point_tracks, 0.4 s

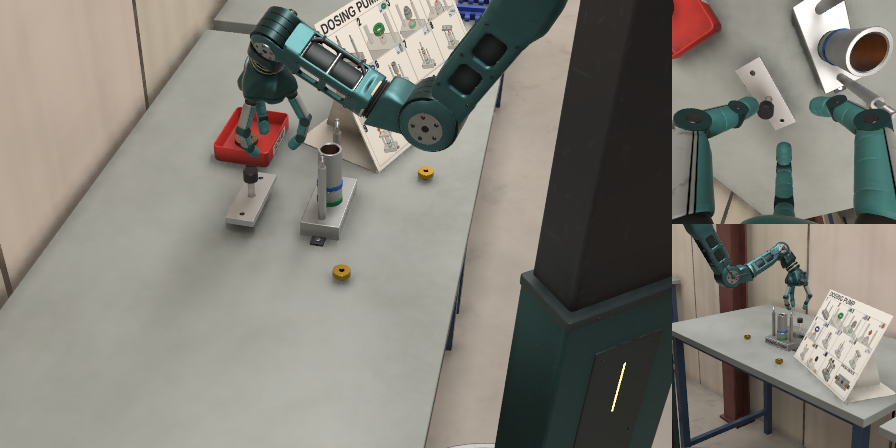R -111 -144 1671, 0 79 62, 33 58 -74, 60, tips 0 -38 153, 33 19 152, -33 19 153. Base. Camera 1075, 1 -79 -62
0: (266.3, 75.8, 1.596)
1: (262.8, 125.9, 1.700)
2: (276.2, 150.4, 1.641)
3: (0.000, -0.038, 0.153)
4: (0.033, 0.019, 0.152)
5: (-0.033, 0.019, 0.153)
base: (0.000, 0.000, 0.000)

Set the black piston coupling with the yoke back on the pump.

0: (245.3, 95.3, 1.618)
1: (241.9, 143.4, 1.722)
2: (255.2, 168.4, 1.663)
4: (0.033, 0.020, 0.152)
5: (-0.034, 0.020, 0.153)
base: (0.000, 0.000, 0.001)
